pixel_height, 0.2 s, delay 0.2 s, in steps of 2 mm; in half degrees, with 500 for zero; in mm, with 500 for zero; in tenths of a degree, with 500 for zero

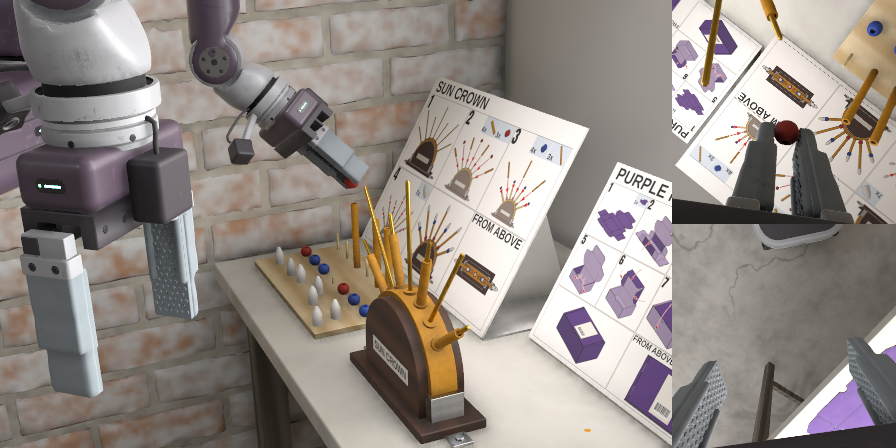R -138 243 503, 0 100 0, 38 0 92, 94. L 2 339 1142, 71 70 -1, -44 46 77, 17. Base. Camera 1317, -2 34 94, 100 5 0

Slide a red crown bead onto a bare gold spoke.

R128331537500500500500 L359161503486517489495 B500500500
